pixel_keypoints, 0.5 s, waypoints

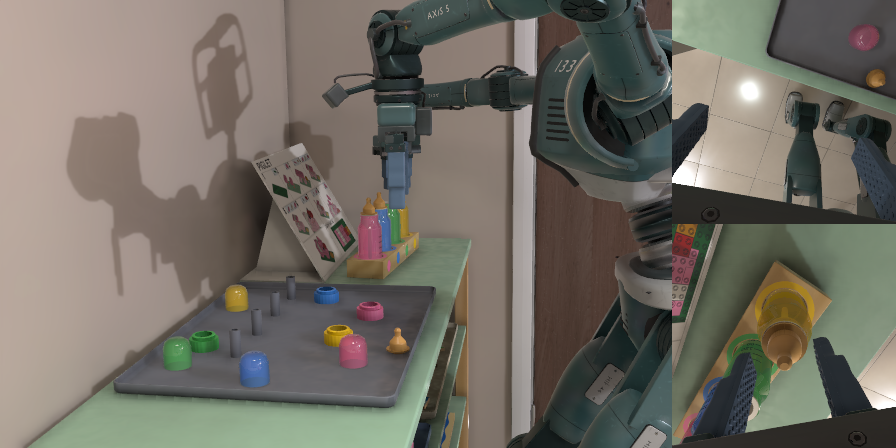R 150 -99 2106, 3 98 19, 89 -11 44, 45. L 85 -42 1152, 3 98 18, 12 -19 98, 110. Base. Camera 468, -3 -98 -19

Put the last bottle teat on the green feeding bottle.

R558346454548424453570421457 L560318500 B500500500
